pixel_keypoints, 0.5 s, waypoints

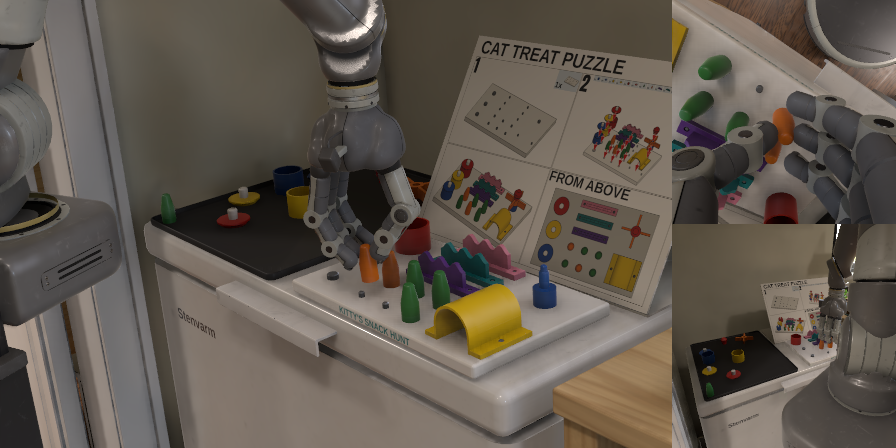R 37 24 1368, 9 93 35, -91 -6 41, 11, tips 0 -17 175, 30 11 177, 0 18 179, -30 12 176. Base. Camera 591, -9 -93 -35

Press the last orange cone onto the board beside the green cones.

R536410480552553482536551479t500504498i500500500m500492497r500500500 B500500500
